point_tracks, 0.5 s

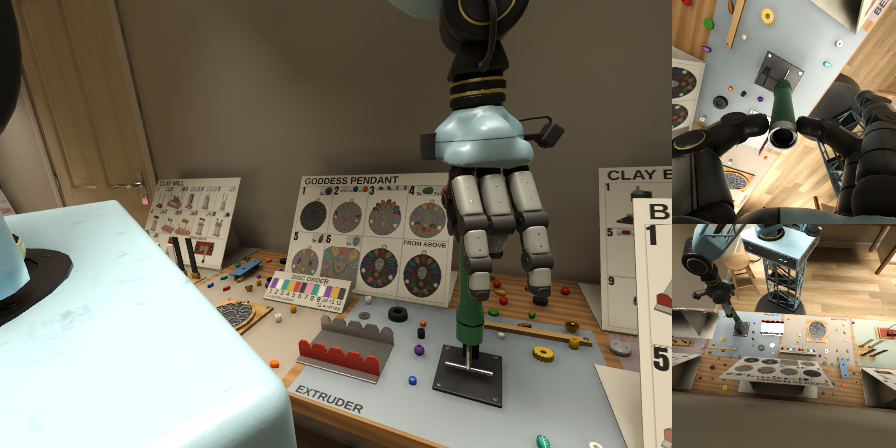R 179 33 414, 8 96 25, -2 26 -97, 29, tips 0 -29 158, 30 94 177, 0 23 160, -30 95 176. Camera 1141, -8 -96 -26
0: (474.2, 154.8, 0.384)
1: (464.4, 241.9, 0.438)
2: (479.3, 254.4, 0.390)
3: (0.000, -0.029, 0.158)
4: (0.030, 0.094, 0.177)
5: (0.000, 0.023, 0.160)
6: (-0.030, 0.095, 0.176)

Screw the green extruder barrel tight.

0: (474.2, 154.9, 0.383)
1: (449.8, 244.7, 0.432)
2: (494.4, 251.1, 0.397)
3: (0.000, -0.031, 0.158)
4: (0.030, 0.122, 0.160)
5: (0.000, 0.029, 0.160)
6: (-0.030, 0.124, 0.158)
